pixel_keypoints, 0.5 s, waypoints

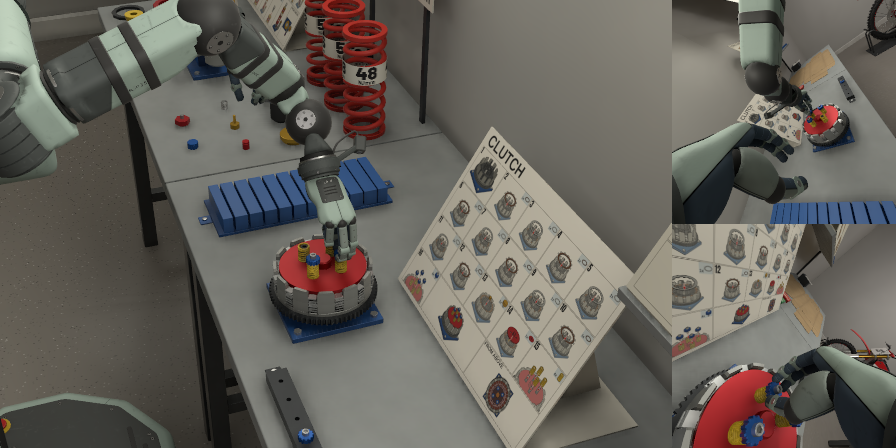R 8 39 1583, 2 85 53, 35 49 -80, 14, tips 11 26 104, 19 52 105, 4 52 105, -8 36 47. L -146 -214 1719, 5 94 34, -76 -19 63, 29, tips 13 -18 105, 20 -60 105, 5 -60 106, -8 -34 55. Base. Camera 1054, -1 -82 -57

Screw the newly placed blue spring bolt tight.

R503434500502530496506541502t505524492i499486496m500489495r500500500 L407200500403306499422310501t500500500i500500500m500500500r500500499 B500500500
